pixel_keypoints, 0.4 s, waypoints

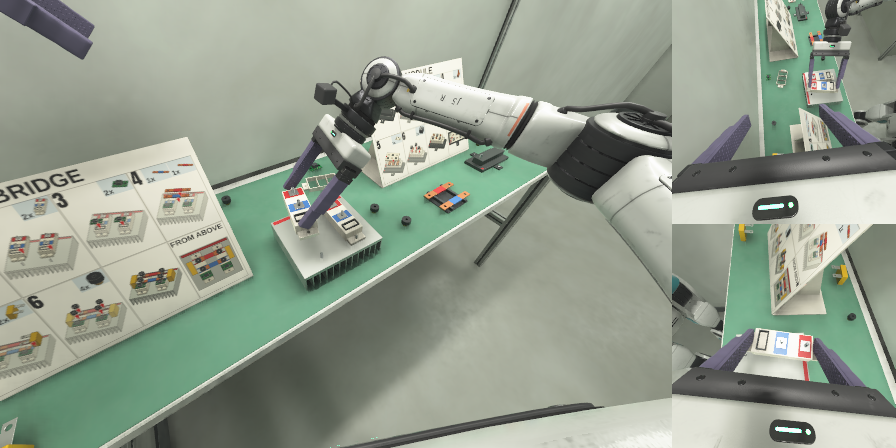R -77 -45 490, -60 69 40, -37 -68 63, 109. L -344 -254 320, 51 29 81, 55 61 -57, 128. Base. Camera 473, 0 -68 -73

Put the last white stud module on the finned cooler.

R500417539483517533456466505 L104093498 B500500500
